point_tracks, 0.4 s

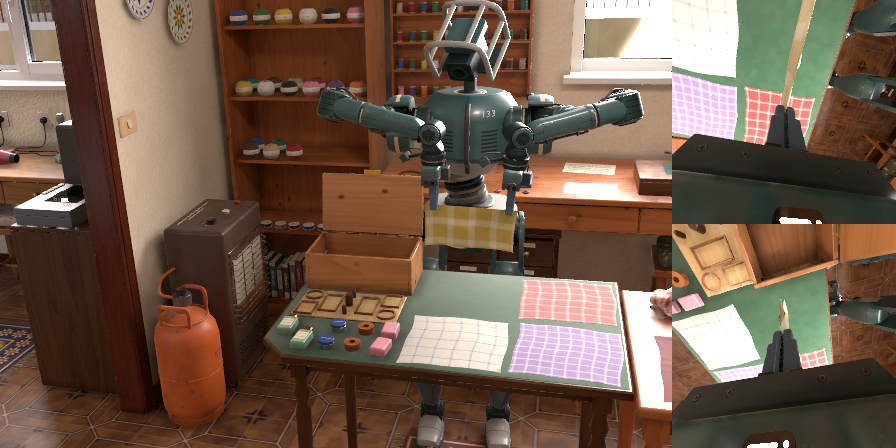R 274 -53 2117, 7 93 35, 31 -36 88, 2. L 471 -38 2052, -3 93 37, 31 -34 88, 2. Base. Camera 1740, -5 -94 -35
0: (432.0, 162.8, 2.074)
1: (432.2, 205.3, 2.107)
2: (433.7, 202.7, 2.126)
10: (513.7, 166.9, 2.008)
11: (509.0, 207.8, 2.062)
12: (508.1, 210.5, 2.043)
base: (0.000, 0.000, 0.000)

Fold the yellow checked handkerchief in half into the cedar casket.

0: (431.8, 163.3, 2.074)
1: (431.8, 205.7, 2.107)
2: (433.3, 203.2, 2.126)
10: (513.4, 167.2, 2.008)
11: (509.2, 208.2, 2.062)
12: (508.3, 210.9, 2.043)
